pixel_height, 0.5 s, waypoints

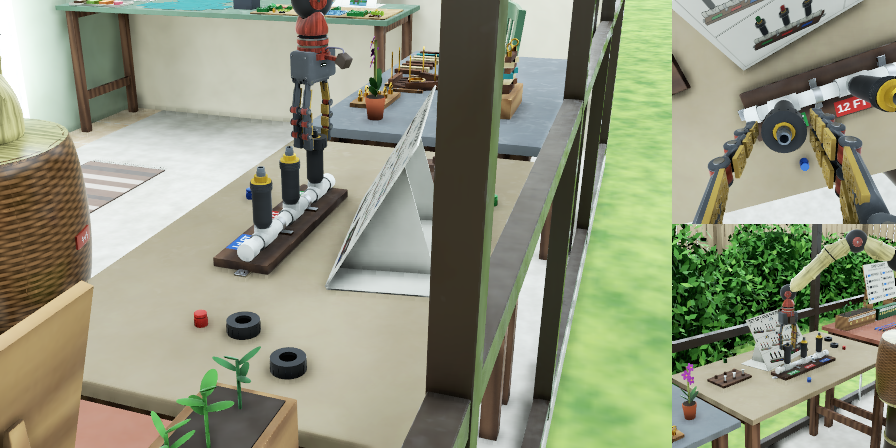R -48 473 1622, 0 100 0, -59 0 -81, 63. Base. Camera 633, 0 38 92, 100 1 0

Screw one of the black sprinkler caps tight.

R314134160500500500480
